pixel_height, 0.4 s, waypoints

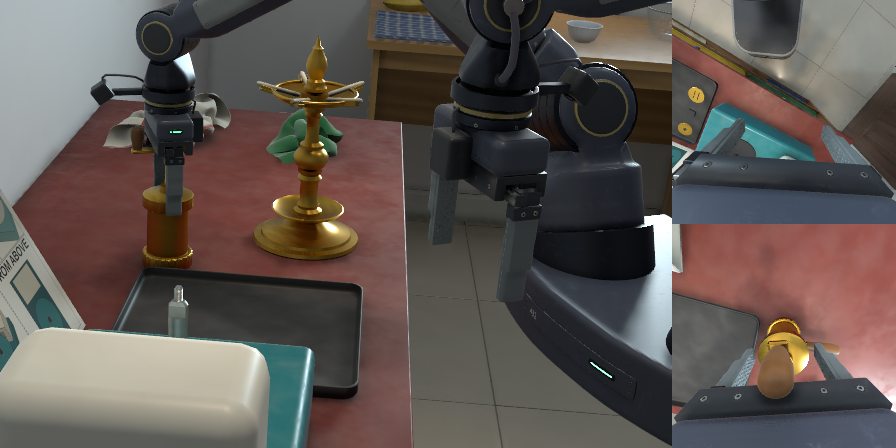R -193 552 1437, 0 100 0, -31 0 95, 85. L 144 375 874, 0 100 0, 39 0 -92, 110. Base. Camera 656, 3 37 93, 100 -7 0

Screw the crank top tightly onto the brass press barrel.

R182115219500490500500 L473256281500500500500 B500500500
